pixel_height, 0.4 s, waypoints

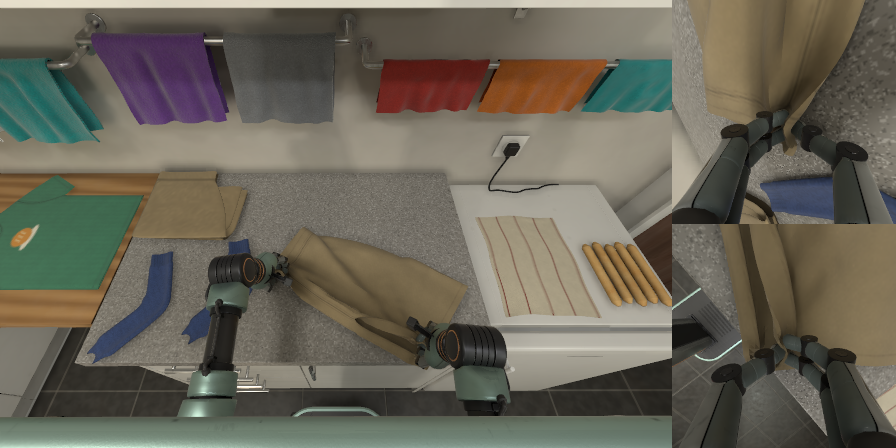R 202 726 177, -7 96 25, 53 -18 83, 0, tips 0 -6 144, 12 6 144, -12 6 147. L -151 735 373, 21 86 46, -37 50 -78, 0, tips 0 15 144, 12 -2 146, -12 -3 146. Base. Head 0 54. Camera 909, 0 81 58, 100 0 0

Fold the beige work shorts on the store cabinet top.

R420350182489498504500t500526483i500483491m500475486 L279269173500499500499t500473485i500523486m500522486 B500500500 E499500
